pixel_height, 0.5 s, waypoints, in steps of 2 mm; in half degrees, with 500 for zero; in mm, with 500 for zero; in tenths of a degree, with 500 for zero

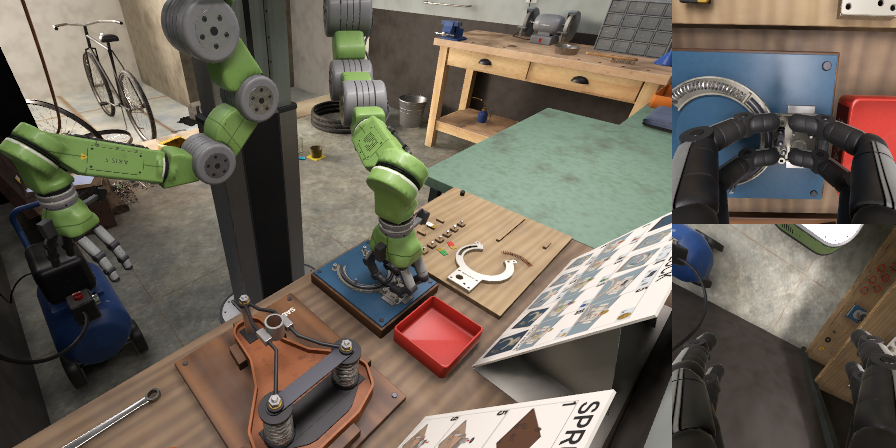R -502 520 584, 0 100 0, 96 0 -28, 126, tips 18 -74 147, 18 74 147, -18 74 147, -18 -74 147. L 123 524 536, 10 99 10, 68 0 -74, 6, tips 18 11 130, 18 -11 130, -18 -11 130, -18 12 130. Base. Camera 1365, 1 58 82, 100 -1 0

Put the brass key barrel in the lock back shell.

R090262422 L397254429497498503501t500500500i500500499m500500500r500500500 B500500500
